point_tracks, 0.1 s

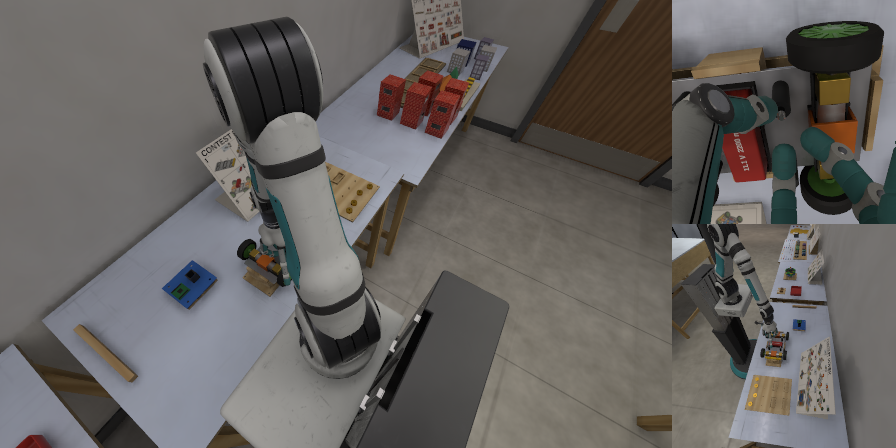R -166 80 884, -2 59 81, -100 -7 2, 26, tips 0 -21 146, 112 -37 130, 12 17 146, -12 17 146, -111 -37 130. Base. Camera 1735, 0 -59 -81
0: (275.6, 226.1, 0.787)
1: (288.6, 249.2, 0.883)
2: (274.0, 248.2, 0.884)
3: (0.000, -0.021, 0.146)
4: (0.112, -0.037, 0.130)
5: (0.012, 0.017, 0.146)
6: (-0.012, 0.017, 0.146)
7: (-0.111, -0.037, 0.130)
base: (0.000, 0.000, 0.000)

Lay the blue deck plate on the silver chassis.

0: (260.4, 225.6, 0.773)
1: (278.0, 249.8, 0.868)
2: (257.9, 247.3, 0.872)
3: (0.000, -0.031, 0.146)
4: (0.113, -0.037, 0.130)
5: (0.018, 0.025, 0.146)
6: (-0.018, 0.025, 0.146)
7: (-0.112, -0.037, 0.129)
